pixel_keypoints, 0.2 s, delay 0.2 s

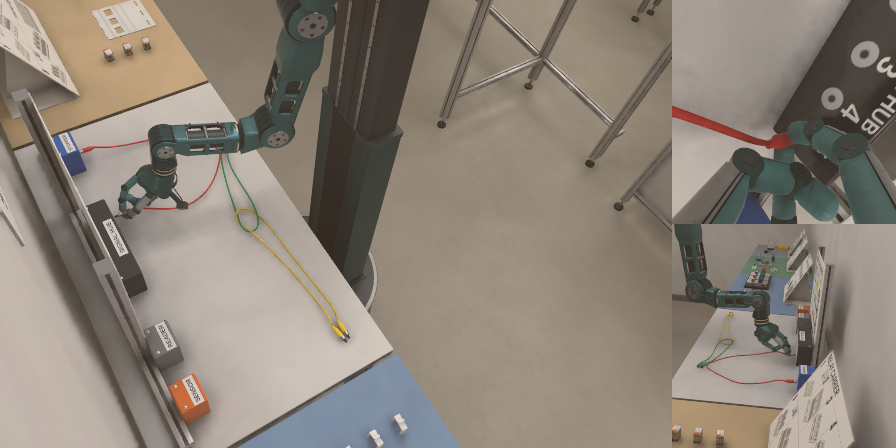R -529 -35 1576, -70 64 31, -51 -14 -85, 19, tips 0 28 103, 11 6 154, -11 7 154. Base. Camera 2256, 10 -54 -84

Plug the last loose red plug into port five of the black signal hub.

R317435497292482493284480501i489494494m512493493 B500500500
